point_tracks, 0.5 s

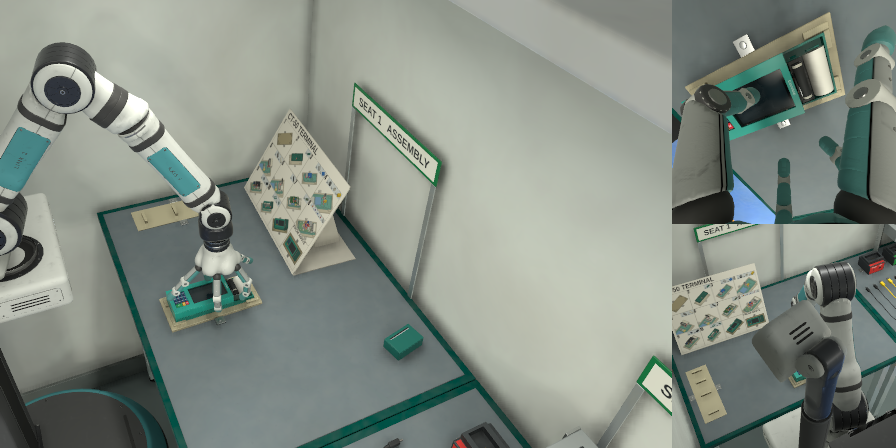R -284 162 1498, -7 77 64, 65 52 -56, 97, tips 0 -57 147, 110 -35 132, 34 45 147, -33 46 146, -113 -37 129. Base. Camera 1182, 7 -77 -64
0: (216.7, 252.7, 1.422)
1: (206.6, 275.2, 1.531)
2: (232.4, 303.0, 1.466)
3: (0.000, -0.057, 0.147)
4: (0.110, -0.035, 0.132)
5: (0.034, 0.045, 0.147)
6: (-0.033, 0.046, 0.146)
7: (-0.113, -0.037, 0.129)
base: (0.000, 0.000, 0.000)

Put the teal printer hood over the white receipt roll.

0: (215.2, 251.9, 1.421)
1: (205.5, 274.6, 1.531)
2: (231.3, 302.2, 1.465)
4: (0.114, -0.037, 0.128)
5: (0.034, 0.046, 0.147)
7: (-0.112, -0.036, 0.129)
base: (0.018, -0.016, 0.002)
